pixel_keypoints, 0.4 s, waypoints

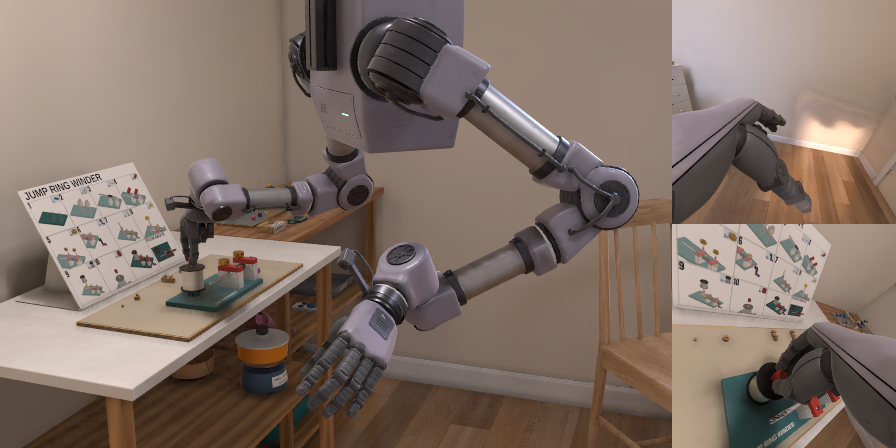R -323 74 1838, -1 97 25, -39 -23 89, 10, tips 15 35 124, 22 61 125, 5 60 125, -12 43 55, -28 41 50. L -35 206 1069, -69 72 0, -7 -6 100, 96, tips 15 12 123, 26 -105 124, 5 -106 125, -16 -106 122, -40 -102 103. Base. Camera 619, -2 -97 -24

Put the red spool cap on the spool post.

R355474501358553503356550498t501511497i500494498m500495498r500500500l500500500 L536635500 B500500500
